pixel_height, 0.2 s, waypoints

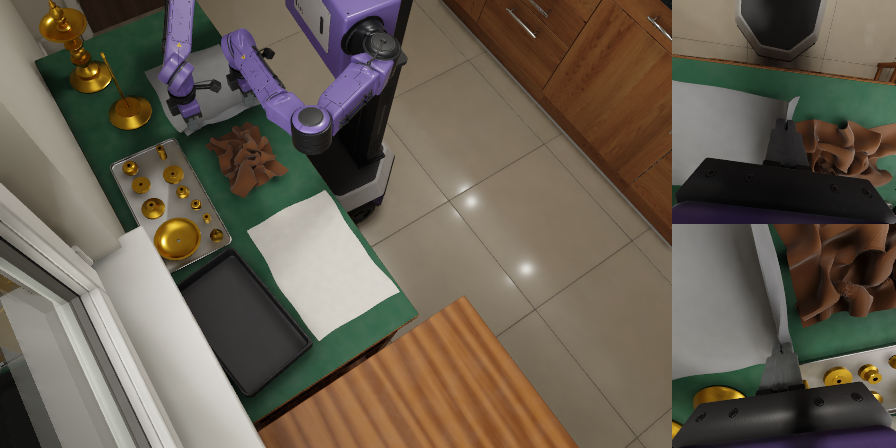R -323 1271 865, 2 100 -4, 49 -4 -87, 3. L -174 1269 954, 2 100 -4, 49 -5 -87, 2. Base. Camera 1335, 6 91 41, 100 -7 0

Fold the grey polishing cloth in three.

R183109068481500489502 L238086069483500490498 B500500500
